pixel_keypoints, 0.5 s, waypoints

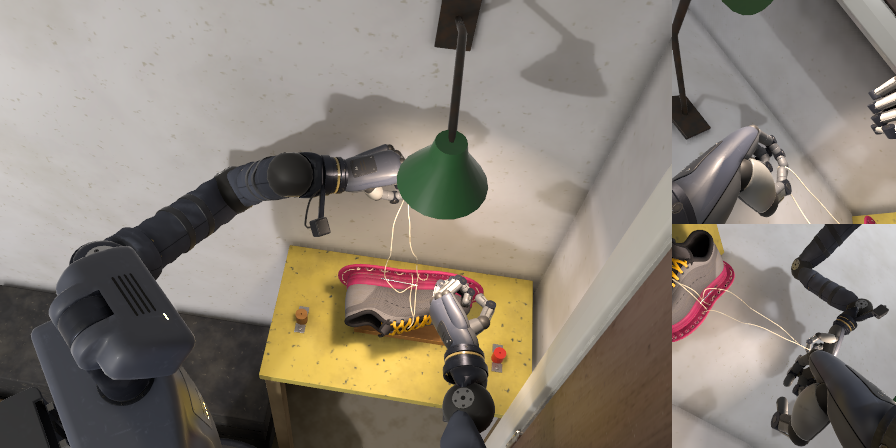R 229 104 1128, 63 -56 53, -77 -54 34, 7, tips 17 31 106, 18 63 108, 7 44 74, -10 40 66, -21 39 60. L 131 -49 1173, 62 33 71, -76 46 45, 0, tips 16 -42 107, 20 -50 108, 7 -45 64, -10 -42 57, -22 -41 51. Base. Camera 1487, 1 -55 -83

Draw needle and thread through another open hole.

R598664500644599501632588499t500500500i499500500m500500500r500500500l500500500 L534415500570460500580451500t503493497i501505497m500500500r500500500l500500501 B500500500
